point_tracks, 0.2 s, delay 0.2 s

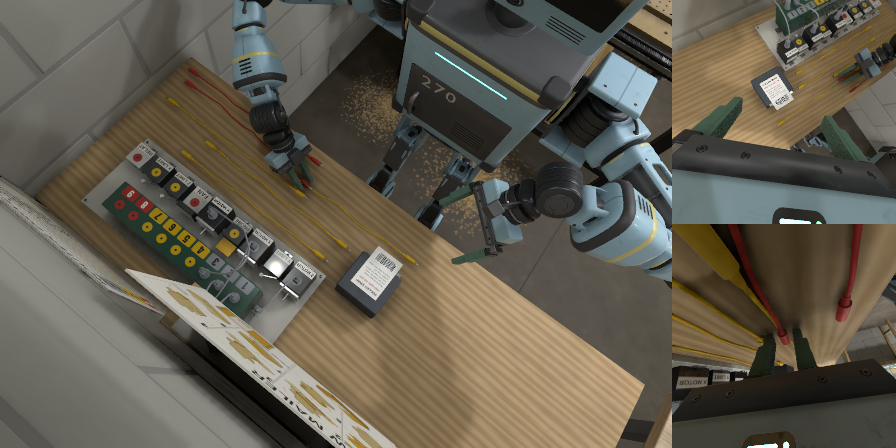R -87 -117 1224, 37 68 63, 71 -64 28, 25. L 227 12 872, -64 32 70, -12 -94 32, 110. Base. Camera 1140, 7 -33 -94
0: (283.4, 145.3, 1.149)
1: (296.9, 185.3, 1.218)
2: (309.0, 175.1, 1.230)
10: (508.2, 207.7, 0.788)
11: (445.2, 198.3, 0.893)
12: (459.0, 261.6, 0.851)
base: (0.000, 0.000, 0.000)

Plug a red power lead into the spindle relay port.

0: (283.6, 145.3, 1.150)
1: (300.4, 182.5, 1.223)
2: (305.8, 177.9, 1.228)
10: (508.2, 207.8, 0.788)
11: (445.1, 198.3, 0.893)
12: (458.9, 261.6, 0.851)
